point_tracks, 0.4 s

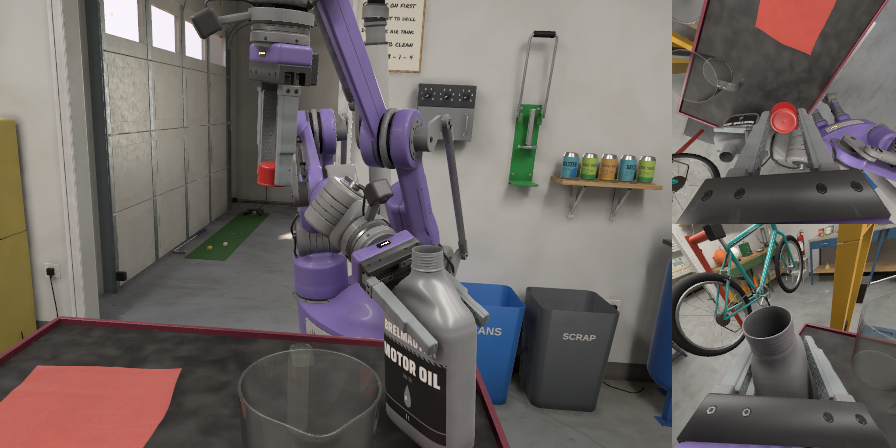R 122 108 524, 50 54 -68, -86 35 -36, 57. L -72 -62 583, -8 95 29, -51 -29 81, 39. Camera 371, 4 -97 -23
0: (385.8, 259.2, 0.606)
1: (479.4, 311.2, 0.538)
2: (421.9, 342.4, 0.510)
10: (278.4, 61.3, 0.548)
11: (263.3, 164.5, 0.607)
12: (284.1, 174.8, 0.559)

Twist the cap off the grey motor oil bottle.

0: (395.0, 258.1, 0.608)
1: (495.0, 310.4, 0.546)
2: (420.3, 345.5, 0.508)
10: (278.4, 61.1, 0.548)
11: (269.7, 167.5, 0.591)
12: (276.9, 171.0, 0.575)
